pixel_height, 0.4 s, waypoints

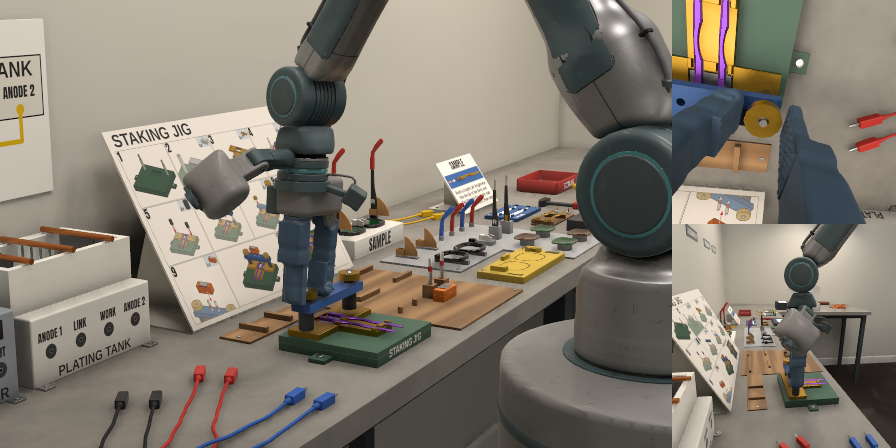R -52 380 1368, -6 100 -6, -59 -9 -80, 35. Base. Camera 454, 0 21 98, 100 1 0

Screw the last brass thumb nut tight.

R308293075499396499501 B500500500
